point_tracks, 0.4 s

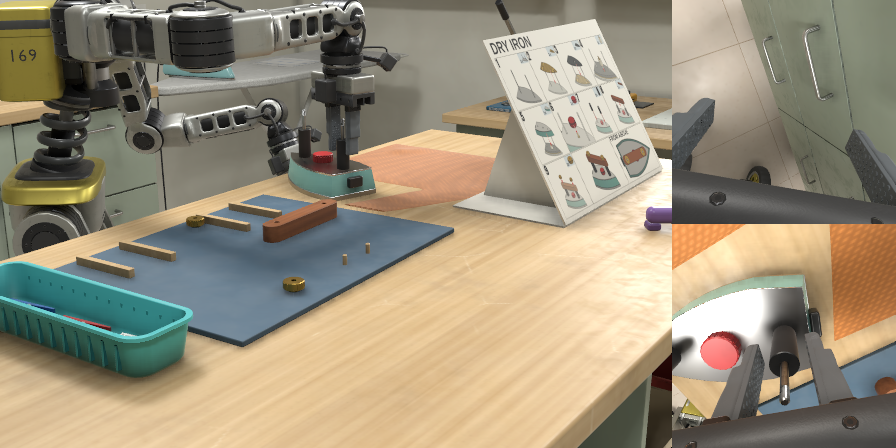R 12 -132 1563, 2 96 29, 61 22 -76, 36. L -68 -51 2065, 35 94 2, 31 -9 -94, 110. Base. Camera 1316, -2 -96 -29
0: (341.0, 72.0, 1.527)
1: (332.1, 141.6, 1.584)
2: (352.9, 146.8, 1.542)
10: (285.1, 149.0, 2.062)
11: (312.7, 196.6, 2.003)
12: (296.0, 203.4, 2.126)
base: (0.000, 0.000, 0.000)

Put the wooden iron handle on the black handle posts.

0: (340.8, 60.7, 1.522)
1: (331.9, 130.9, 1.578)
2: (352.7, 135.8, 1.536)
10: (285.1, 148.9, 2.062)
11: (312.7, 196.5, 2.003)
12: (296.0, 203.4, 2.126)
